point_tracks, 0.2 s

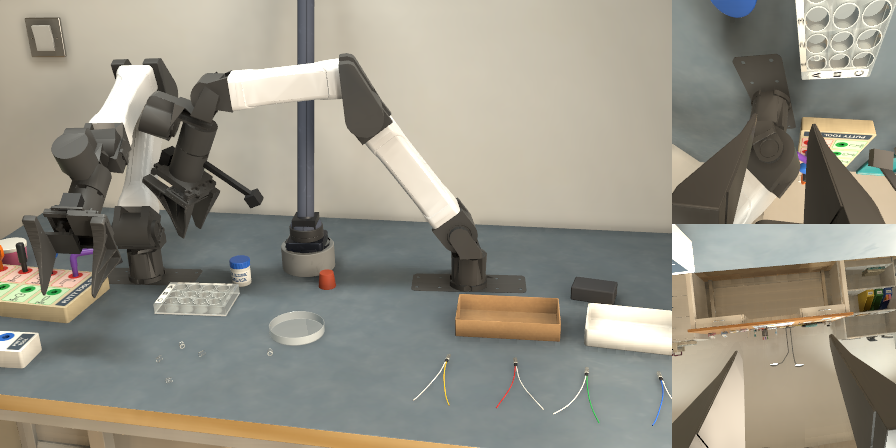R -404 98 1288, -8 80 -60, 100 4 -8, 75. L -255 5 1492, -35 77 53, -48 34 -81, 45. Camera 669, -5 -93 -37
0: (89.0, 224.6, 1.360)
1: (38.8, 286.1, 1.292)
2: (99.6, 289.0, 1.285)
10: (208.8, 171.1, 1.429)
11: (178.8, 232.5, 1.466)
12: (201.7, 219.8, 1.519)

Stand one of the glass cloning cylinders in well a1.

10: (209.7, 170.9, 1.429)
11: (180.3, 233.0, 1.465)
12: (202.8, 220.1, 1.518)
